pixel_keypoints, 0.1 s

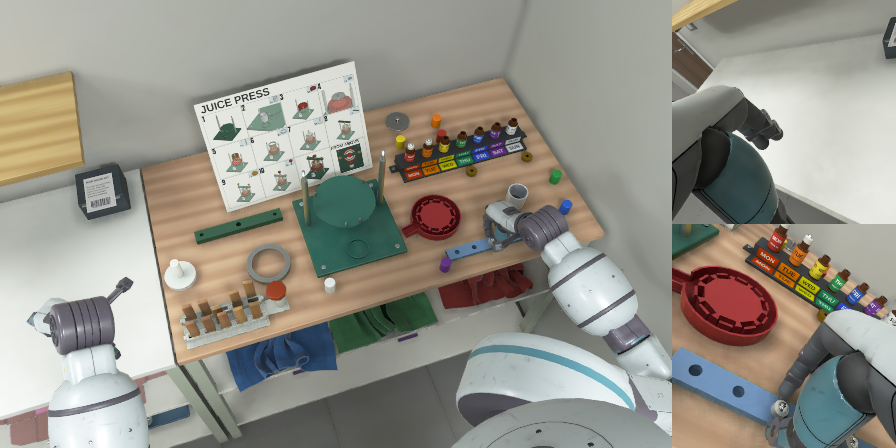R 411 38 1597, 1 53 85, -25 -82 52, 13, tips 21 35 153, 23 82 155, 8 55 93. L -494 222 1188, 1 54 84, 91 34 -23, 119, tips 21 14 152, 30 -130 154, 6 -130 154. Base. Camera 1406, -1 -54 -84

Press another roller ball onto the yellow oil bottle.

R665483500656526501653514499t500504500i501494500m500500500 L223630500t500500500i500500500m500500500 B500500500
